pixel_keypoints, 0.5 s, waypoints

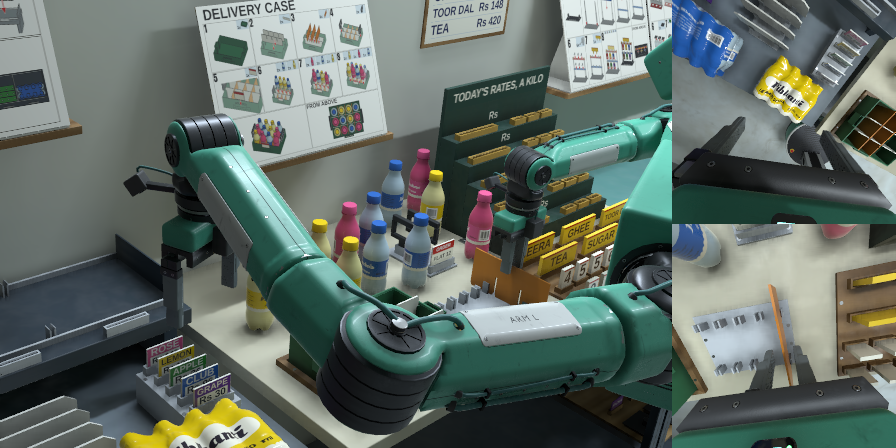R 352 81 1773, -7 90 43, 74 -25 63, 28. L -171 94 1145, -7 90 43, 46 -36 81, 110. Base. Camera 901, 7 -90 -43

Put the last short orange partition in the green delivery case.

R682487503669569508676565498 L369482500395576500337640500 B500500500
